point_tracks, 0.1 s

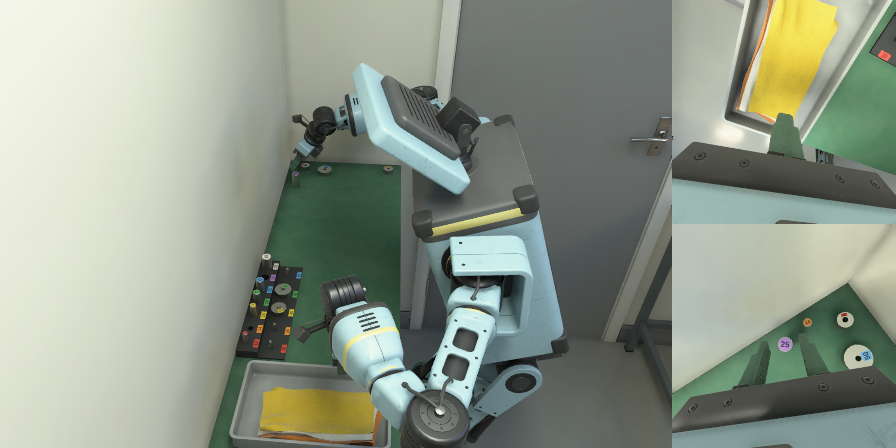R -132 -206 2014, -46 56 69, 43 -54 72, 41. L 13 302 1251, 0 80 60, -8 -60 79, 0. Base. Camera 1148, 0 -80 -60
0: (311.3, 138.6, 1.931)
1: (291.6, 166.2, 1.992)
2: (300.1, 157.7, 2.036)
10: (341.3, 327.4, 1.178)
11: (340.7, 363.2, 1.259)
12: (341.6, 370.7, 1.243)
base: (0.000, 0.000, 0.000)

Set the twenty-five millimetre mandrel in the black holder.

0: (310.8, 142.6, 1.940)
1: (291.2, 170.0, 2.001)
2: (299.7, 161.5, 2.045)
10: (341.3, 327.4, 1.178)
11: (340.7, 363.2, 1.259)
12: (341.5, 370.7, 1.243)
